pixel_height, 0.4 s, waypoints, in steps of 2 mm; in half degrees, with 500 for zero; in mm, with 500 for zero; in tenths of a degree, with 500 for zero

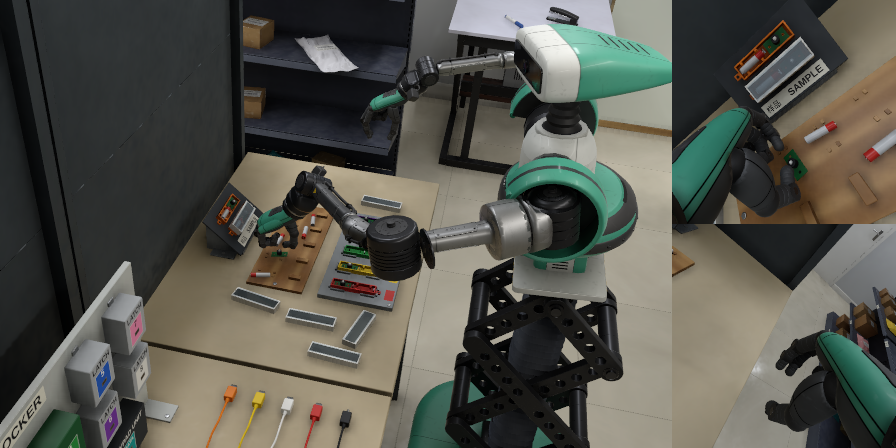R 177 990 1849, 0 100 0, -97 0 23, 40, tips 15 20 125, 24 75 126, 7 75 125, -10 41 66, -21 39 60. L -77 1077 1423, 10 100 -1, 96 -10 -27, 10, tips 18 -29 107, 18 -65 108, 7 -44 74, -10 -40 66, -21 -39 59. Base. Camera 1946, 3 57 82, 100 -6 0

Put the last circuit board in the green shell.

R379133478500500500500t500500500i500500500m500499501r500500500l500500500 L278248435494452502501t500500500i500500500m499500500r500500499l500500500 B500500500
